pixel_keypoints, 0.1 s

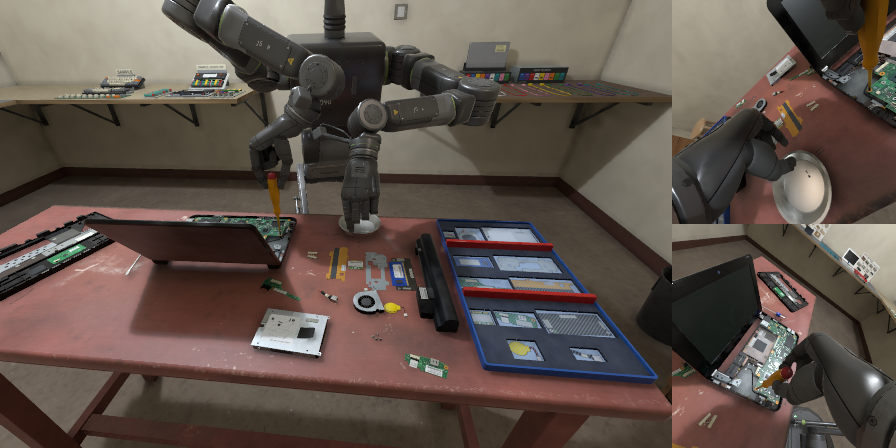R -131 -85 620, -1 89 45, -100 -6 8, 8, tips 15 30 124, 15 61 126, 7 45 63, -10 43 56, -22 41 51. L 37 -3 663, 2 84 54, 19 -53 82, 9, tips 15 -30 125, 15 -64 126, 6 -43 75, -10 -40 66, -21 -39 60. Base. Camera 399, -2 -84 -54

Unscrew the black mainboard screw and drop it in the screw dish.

R430349501440439503431439499t501510498i502490497m500500500r500499501l500500500 L516421500516490504514503496t500500500i500500500m500500500r500501499l500500499 B500500500
